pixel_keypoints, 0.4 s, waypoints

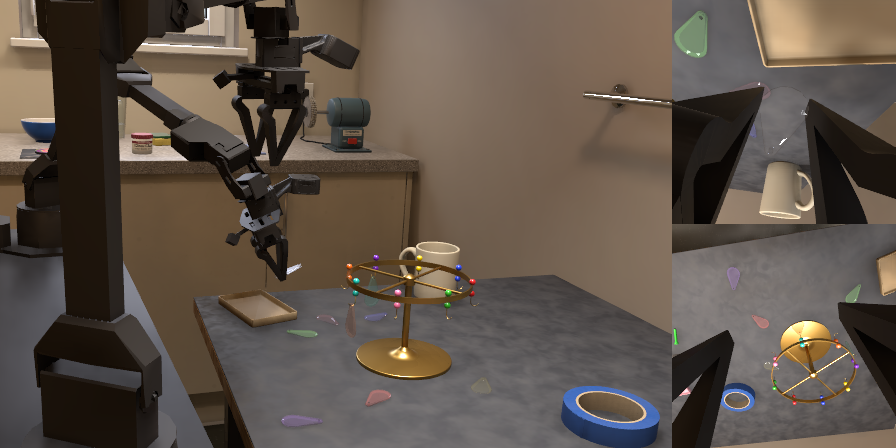R -84 -89 890, -3 96 26, -42 -25 87, 66. L -90 77 1195, 34 89 31, -23 -24 94, 27. Camera 436, 5 -97 -23

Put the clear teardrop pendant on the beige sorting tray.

R431241500 L419473521418570514426582520
